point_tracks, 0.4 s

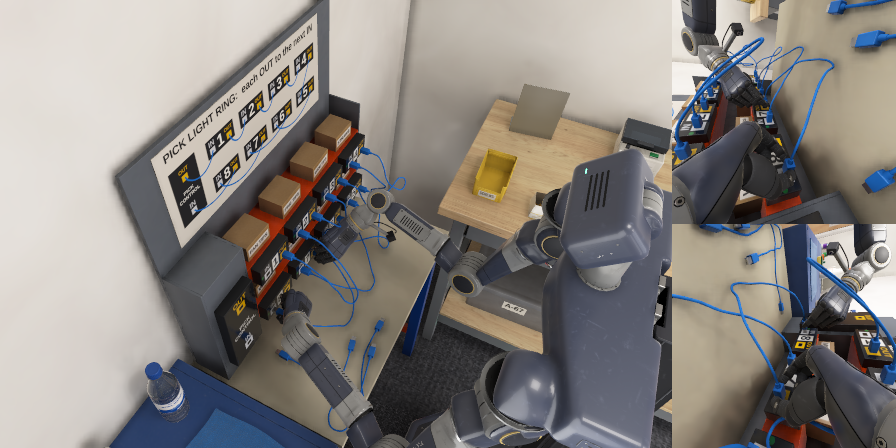R -45 83 1478, -64 26 72, -38 71 -59, 10, tips 16 29 124, 16 64 125, 6 44 69, -10 40 62, -22 39 55. L -136 232 1347, -61 20 76, -49 66 -57, 4, tips 15 -34 124, 16 -60 125, 7 -46 63, -10 -43 55, -22 -42 51. Base. Camera 1280, 1 -65 -76
0: (346.9, 242.5, 1.391)
1: (321.3, 248.4, 1.486)
2: (317.1, 256.2, 1.469)
3: (0.016, 0.029, 0.124)
4: (0.016, 0.064, 0.125)
5: (0.006, 0.044, 0.069)
6: (-0.010, 0.040, 0.062)
7: (-0.022, 0.039, 0.055)
10: (309.0, 308.4, 1.256)
11: (280.1, 315.5, 1.341)
12: (285.1, 308.6, 1.354)
13: (0.015, -0.034, 0.124)
14: (0.016, -0.060, 0.125)
15: (0.007, -0.046, 0.063)
16: (-0.010, -0.043, 0.055)
17: (-0.022, -0.042, 0.051)
base: (0.000, 0.000, 0.000)

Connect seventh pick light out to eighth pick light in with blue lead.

0: (347.2, 242.6, 1.390)
1: (322.4, 246.9, 1.489)
2: (316.5, 257.9, 1.464)
3: (0.015, 0.021, 0.124)
4: (0.015, 0.073, 0.125)
5: (0.006, 0.044, 0.072)
6: (-0.010, 0.040, 0.066)
7: (-0.021, 0.039, 0.059)
10: (303.8, 306.4, 1.256)
11: (275.6, 312.9, 1.342)
12: (280.3, 307.7, 1.354)
13: (0.017, -0.050, 0.117)
14: (0.018, -0.045, 0.119)
16: (-0.010, -0.044, 0.056)
17: (-0.022, -0.041, 0.051)
